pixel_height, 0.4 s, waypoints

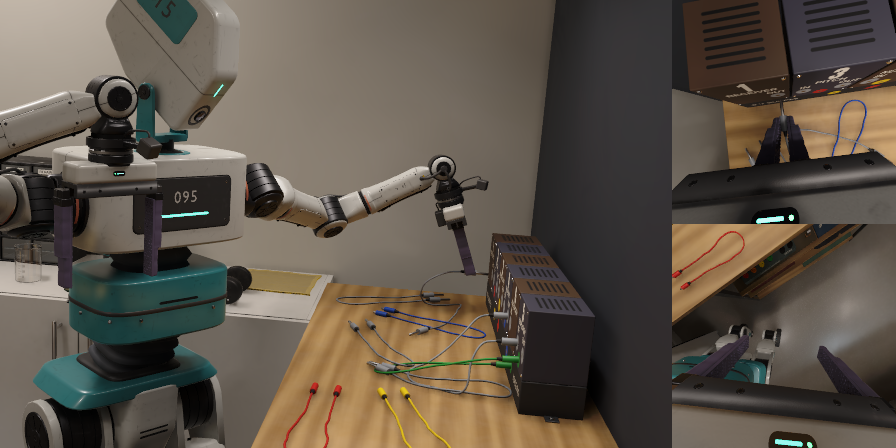R -318 308 1174, 0 100 0, -71 0 -70, 128. L 355 443 1938, 34 94 -4, -11 0 -99, 12. Base. Camera 552, 1 18 98, 100 -6 0

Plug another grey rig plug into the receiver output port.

L472268107500499499488 B500500500
